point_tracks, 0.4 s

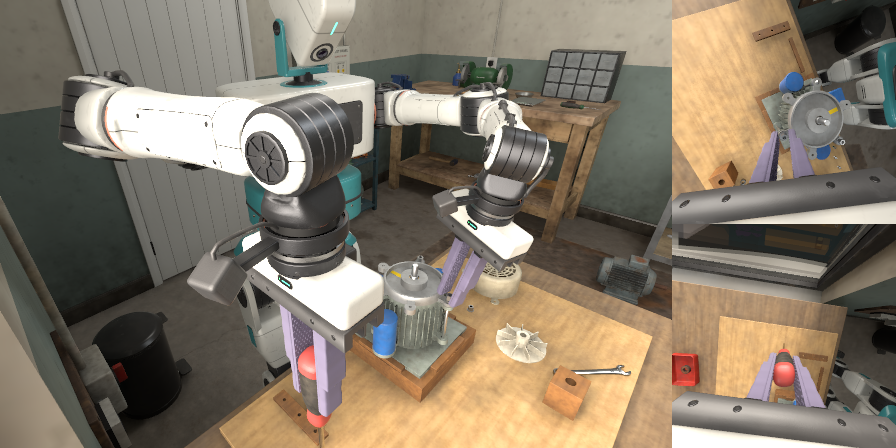R -20 170 387, 2 87 49, -71 -33 63, 28. L 193 115 625, -12 78 61, -48 -58 65, 18. Base. Camera 597, -2 -87 -49
0: (309.1, 296.9, 0.329)
1: (332.3, 401.4, 0.372)
2: (300.8, 373.0, 0.403)
10: (475.5, 237.2, 0.552)
11: (442.7, 284.0, 0.637)
12: (458.3, 300.0, 0.613)
base: (0.000, 0.000, 0.000)

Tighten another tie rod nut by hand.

0: (308.9, 296.7, 0.328)
1: (322.5, 392.5, 0.381)
2: (309.3, 380.6, 0.394)
10: (476.2, 237.6, 0.552)
11: (444.1, 286.2, 0.634)
12: (457.2, 297.9, 0.616)
